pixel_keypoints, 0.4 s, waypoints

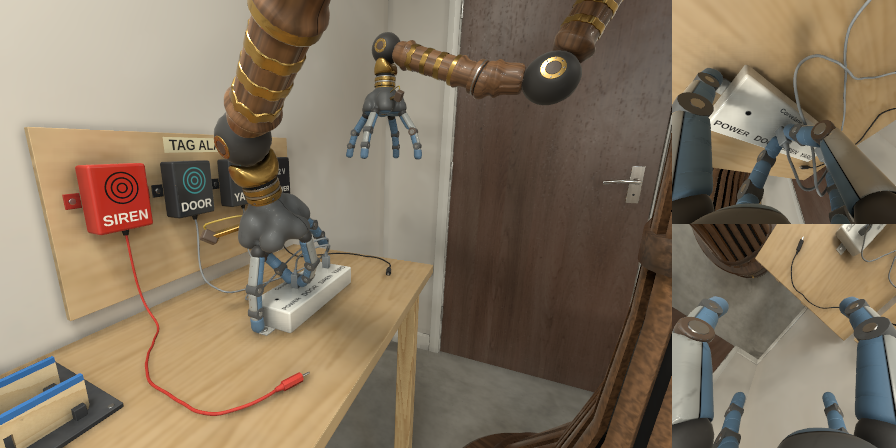R 136 -211 949, -2 98 22, -84 -13 53, 195, tips 0 -110 179, 109 0 179, 0 109 179, -109 0 179. L -81 104 622, 20 82 54, -87 -10 47, 8, tips 0 13 178, 117 0 177, -1 -15 179, -116 0 176. Base. Camera 302, -1 -97 -23

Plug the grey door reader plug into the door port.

R545330500578394500513392500 L441507503454581498463584505t500465472i500500500m501550454r500500501 B500500500
